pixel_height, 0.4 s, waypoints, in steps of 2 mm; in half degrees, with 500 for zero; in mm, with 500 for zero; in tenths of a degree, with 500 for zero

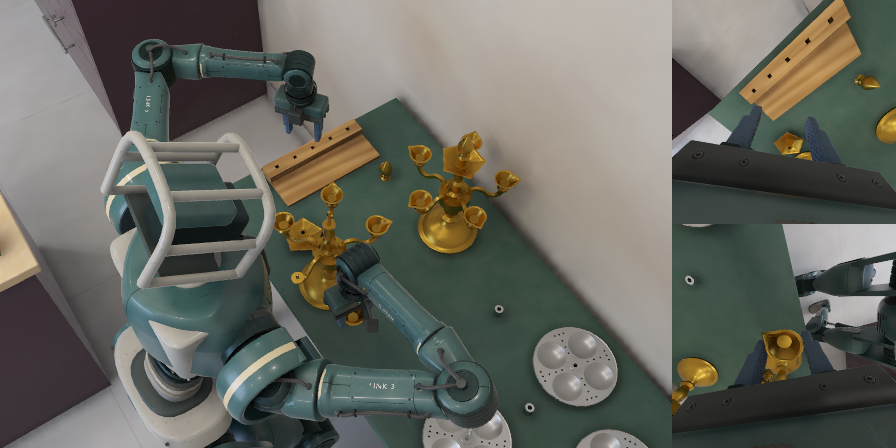R 30 1436 661, -2 100 0, -87 -2 -50, 46. L -78 1467 1131, 1 100 0, 94 -1 -34, 59. Base. Camera 2403, 0 86 52, 100 0 0

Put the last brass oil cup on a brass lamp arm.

R327290500501588500498 L303130468 B500500500
